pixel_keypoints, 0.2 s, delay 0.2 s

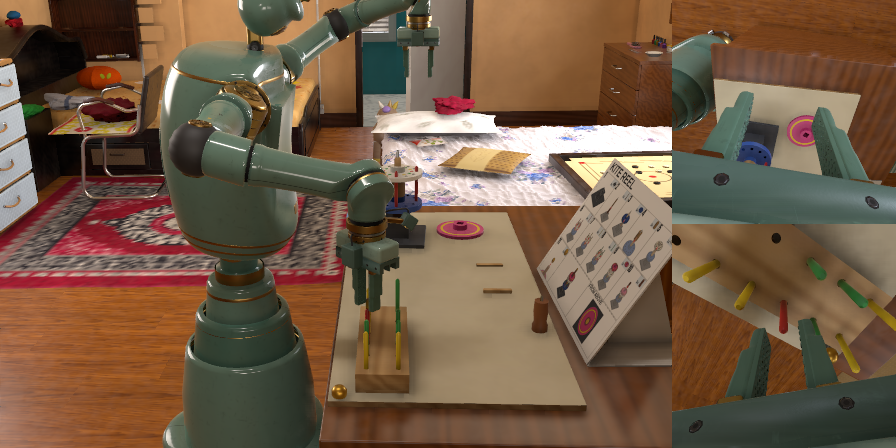R 55 134 1340, 2 94 35, 66 25 -71, 26. L 225 -414 2099, 3 94 35, 98 3 -18, 52. Base. Camera 730, -3 -94 -35

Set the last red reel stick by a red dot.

R531530505522618505539631505 L581206500
